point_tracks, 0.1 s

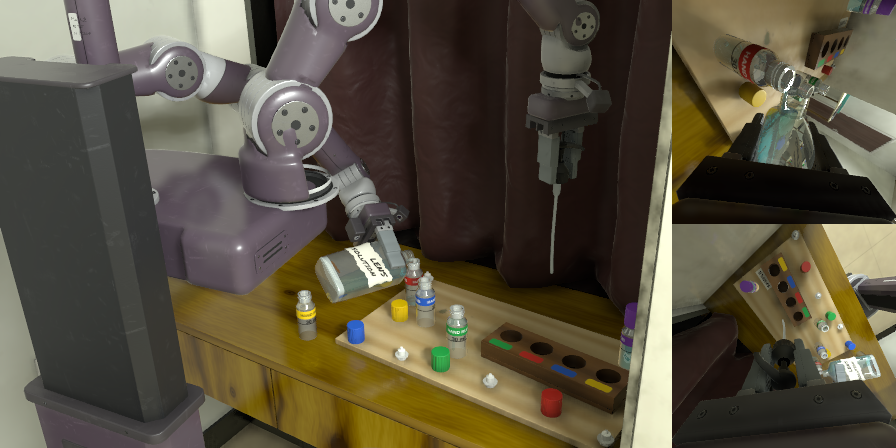R 339 -80 1143, 5 91 42, -89 23 -39, 30. L 97 87 1372, 31 82 -47, 31 -56 -77, 56. Base. Camera 770, -6 -91 -42
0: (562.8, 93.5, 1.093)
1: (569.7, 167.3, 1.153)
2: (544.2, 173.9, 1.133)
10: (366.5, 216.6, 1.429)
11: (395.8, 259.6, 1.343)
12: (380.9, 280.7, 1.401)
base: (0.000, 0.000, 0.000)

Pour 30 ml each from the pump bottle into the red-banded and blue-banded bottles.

0: (562.7, 93.4, 1.093)
1: (568.1, 167.6, 1.151)
2: (545.7, 173.5, 1.134)
10: (366.5, 216.5, 1.429)
11: (394.8, 260.7, 1.347)
12: (381.7, 279.2, 1.398)
